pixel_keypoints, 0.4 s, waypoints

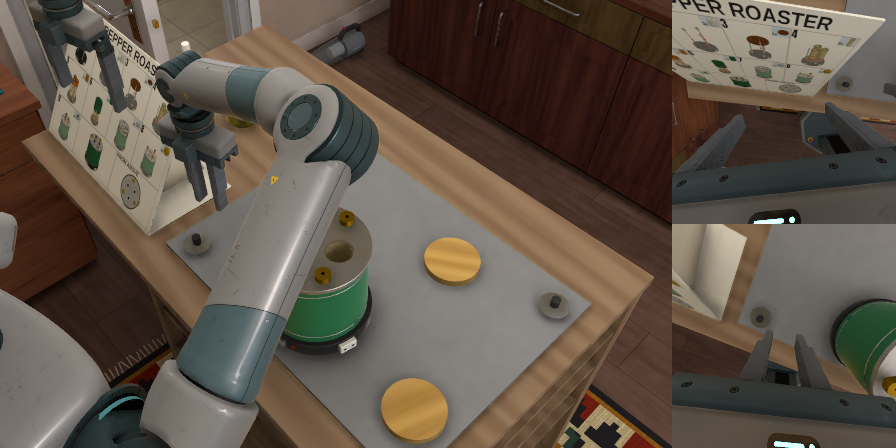R -226 -48 1219, 2 67 74, 85 38 -36, 35. L -446 -243 1233, 1 66 75, 84 40 -36, 128. Base. Camera 1056, -1 -66 -75

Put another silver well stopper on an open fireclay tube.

R346439585345498577369510582 L237216500 B500500500
